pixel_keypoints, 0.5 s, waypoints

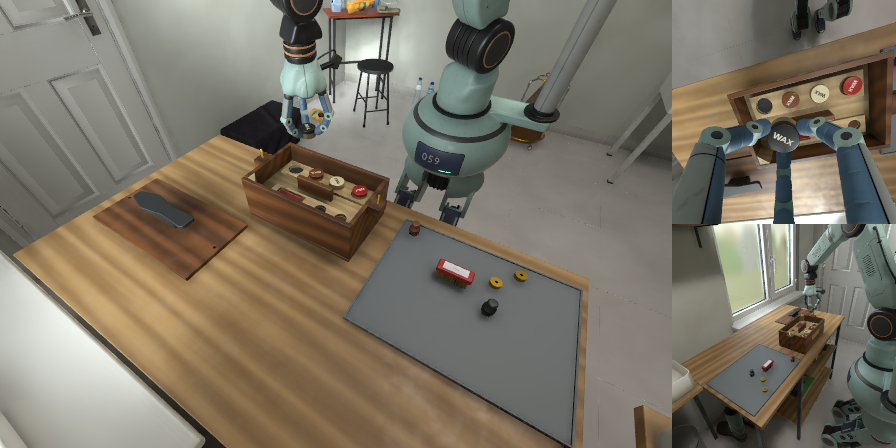R -64 -218 676, 1 61 79, 23 77 -60, 33, tips 0 -25 146, 21 12 146, -21 12 146. Base. Camera 561, 1 -69 -72

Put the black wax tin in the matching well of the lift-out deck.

R452316624455375599459390617t500508497i489495496m511494495 B500500500
